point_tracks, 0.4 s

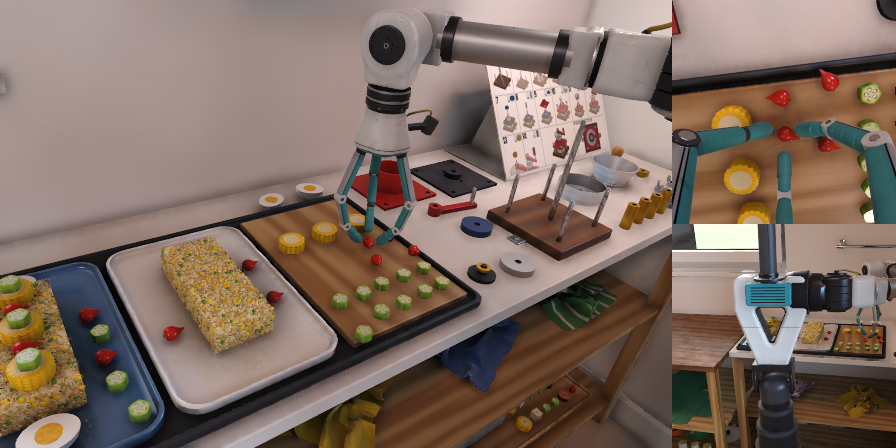R 52 14 803, -8 86 51, -4 51 -86, 28, tips 0 -20 200, 17 10 200, -17 11 200. Camera 458, 9 -86 -51
0: (377.9, 161.7, 0.742)
1: (367.9, 224.0, 0.823)
2: (368.5, 239.9, 0.782)
3: (0.000, -0.020, 0.200)
4: (0.017, 0.010, 0.200)
5: (-0.017, 0.011, 0.200)

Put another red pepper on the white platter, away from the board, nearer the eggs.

0: (377.1, 170.4, 0.748)
1: (367.1, 231.2, 0.830)
2: (367.6, 247.5, 0.789)
4: (0.018, 0.010, 0.200)
5: (-0.018, 0.011, 0.200)
